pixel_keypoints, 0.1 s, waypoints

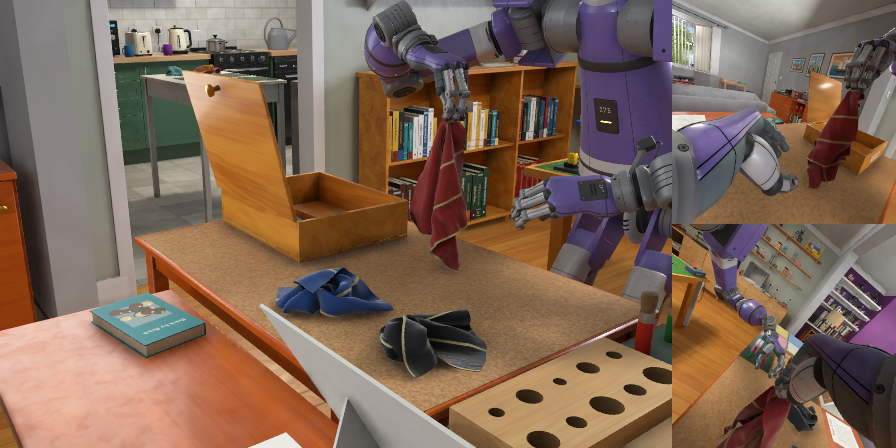R 216 -198 1206, 17 98 5, 54 -5 -84, 0, tips 14 41 124, 20 52 126, 4 55 124, -12 48 121. L 324 -19 1106, -41 38 83, 91 16 38, 36, tips 15 -21 124, 21 -73 125, 4 -72 125, -12 -73 121. Base. Camera 1239, -1 -95 -30

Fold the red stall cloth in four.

R607228499615328496623324496t504528486i499479490m500495497r500500500 L750447502705487503683482500t500500500i500499500m500500500r500501500 B500500500
